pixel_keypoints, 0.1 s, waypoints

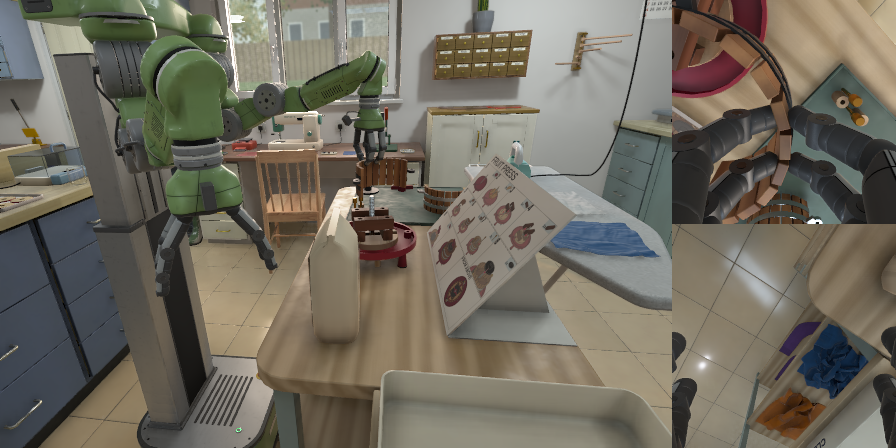R -170 63 527, 3 93 36, 90 -19 39, 126, tips 18 -74 147, 18 74 147, -18 74 147, -18 -74 147. L 100 -191 1101, 3 93 37, -52 -30 80, 4, tips 19 9 146, 18 -11 146, -18 -10 146, -18 9 146. Base. Camera 462, -3 -93 -37

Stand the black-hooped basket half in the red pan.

R368444499326583500431547501i500500500m500500500 L531339451531404450532405455t500484492i500523488m500524488r500476487 B500500500
